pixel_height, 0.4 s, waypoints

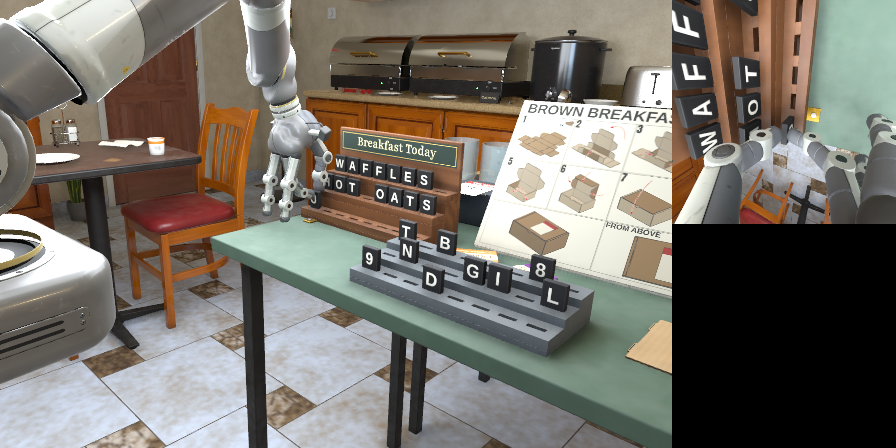R -47 269 1155, 28 92 27, -67 39 -64, 6, tips 0 -15 176, 30 111 167, 0 14 178, -30 111 168. Base. Camera 340, 0 29 96, 100 -1 0

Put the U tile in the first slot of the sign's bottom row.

R311185073500500500509t500495500i500500500m500505500r500501499 B500500500
